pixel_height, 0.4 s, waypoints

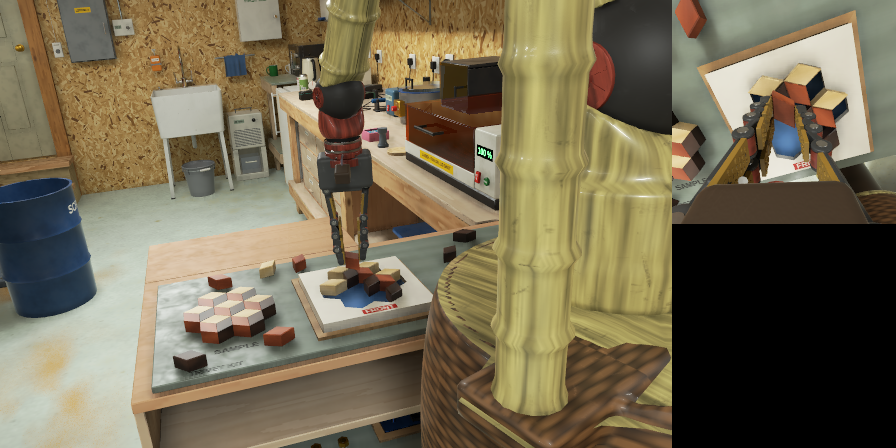R -2 402 931, 1 100 1, 100 -1 -1, 25. Base. Camera 499, -3 35 94, 100 7 0

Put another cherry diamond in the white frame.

R328265089499472500490 B500500500
